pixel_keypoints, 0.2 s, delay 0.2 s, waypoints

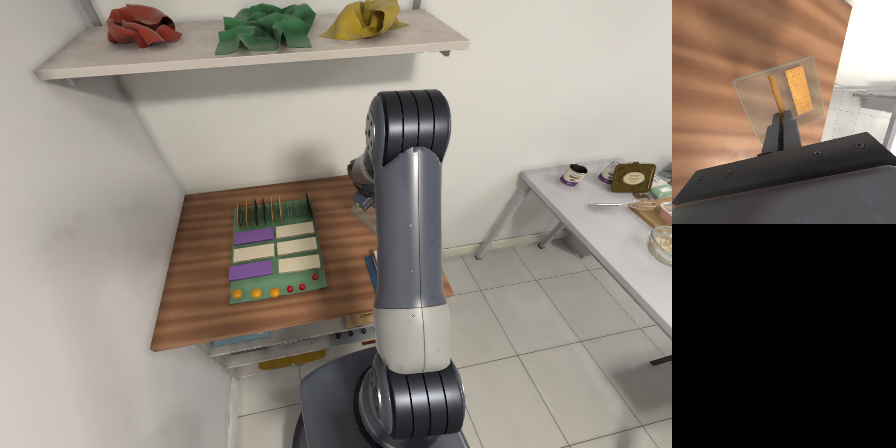R 128 -67 911, 25 31 92, 69 -72 5, 3. Base. Head -16 50. Camera 741, 0 -64 -77

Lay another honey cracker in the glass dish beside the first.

R536445518536473515543462516 B500500500 E504500
